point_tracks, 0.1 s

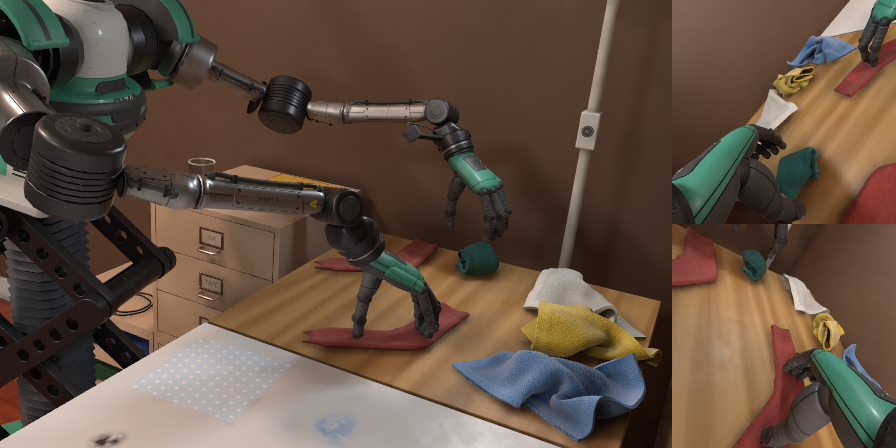R 80 152 1033, -7 95 31, 95 -4 31, 85, tips 15 -3 124, 21 97 126, 4 97 125, -12 97 122, -27 96 106. L 248 8 1291, -4 95 32, -65 -27 71, 75, tips 15 -2 124, 21 -92 125, 4 -92 125, -13 -92 122, -28 -93 108. Base. Camera 670, 7 -94 -33
0: (396.8, 249.7, 0.996)
1: (356.1, 328.5, 1.017)
2: (421.4, 322.6, 1.050)
3: (0.015, -0.003, 0.124)
4: (0.021, 0.097, 0.126)
5: (0.004, 0.097, 0.125)
6: (-0.012, 0.097, 0.122)
7: (-0.027, 0.096, 0.106)
10: (475.8, 164.0, 1.253)
11: (449.3, 220.4, 1.325)
12: (489.4, 234.3, 1.257)
13: (0.015, -0.002, 0.124)
14: (0.021, -0.092, 0.125)
15: (0.004, -0.092, 0.125)
16: (-0.013, -0.092, 0.122)
17: (-0.028, -0.093, 0.108)
base: (0.000, 0.000, 0.000)

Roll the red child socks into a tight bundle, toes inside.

0: (386.2, 248.2, 1.003)
1: (345.3, 325.8, 1.025)
2: (410.4, 321.1, 1.056)
4: (0.022, 0.097, 0.126)
5: (0.004, 0.096, 0.125)
6: (-0.012, 0.096, 0.122)
7: (-0.028, 0.097, 0.106)
10: (469.2, 162.2, 1.261)
11: (444.7, 219.1, 1.327)
12: (480.0, 231.2, 1.270)
13: (0.015, -0.014, 0.124)
14: (0.021, -0.087, 0.125)
15: (0.004, -0.089, 0.125)
16: (-0.013, -0.087, 0.122)
17: (-0.028, -0.090, 0.109)
